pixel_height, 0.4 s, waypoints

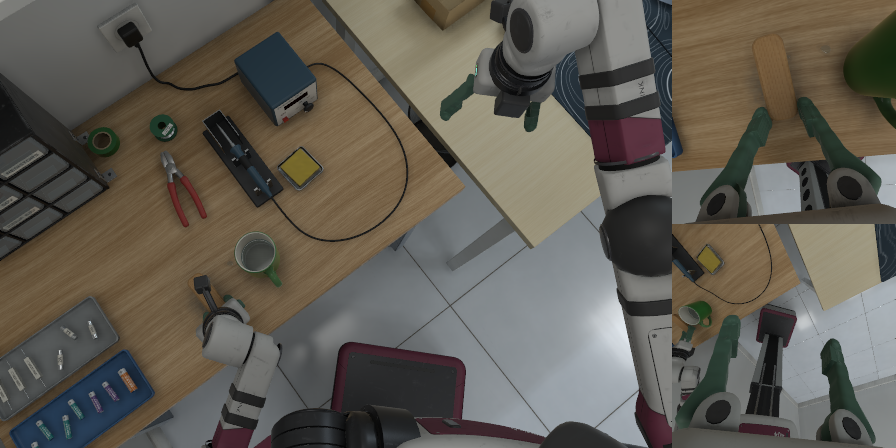R 211 676 314, 0 100 0, 99 0 -14, 100. L -222 1042 70, -25 93 28, 75 0 67, 34. Camera 1089, 0 97 23, 100 0 0

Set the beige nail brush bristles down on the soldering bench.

R488113413 L221312036503500504492
